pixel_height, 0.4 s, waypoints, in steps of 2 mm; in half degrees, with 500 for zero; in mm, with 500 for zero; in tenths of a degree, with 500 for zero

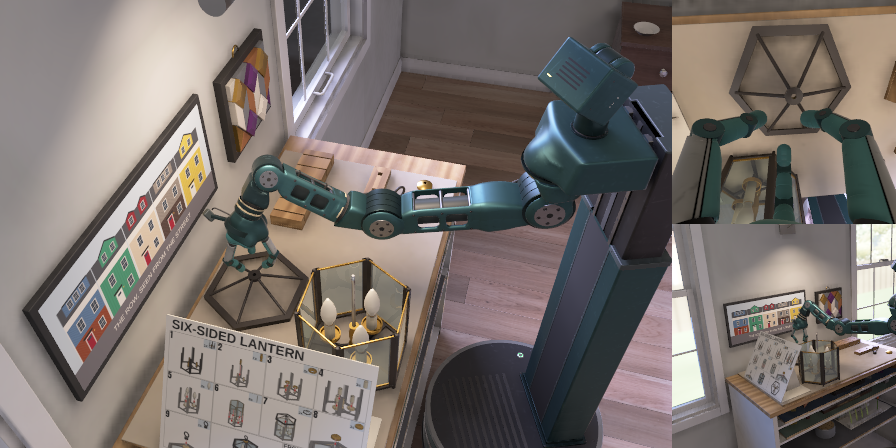R -225 1138 1008, -1 100 6, 77 -3 64, 45, tips 0 -31 152, 26 15 152, -27 15 152. Base. Camera 2116, -2 71 70, 100 3 0

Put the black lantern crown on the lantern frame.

R251259472493496498501t500500500i500500500m500500500 B500500500
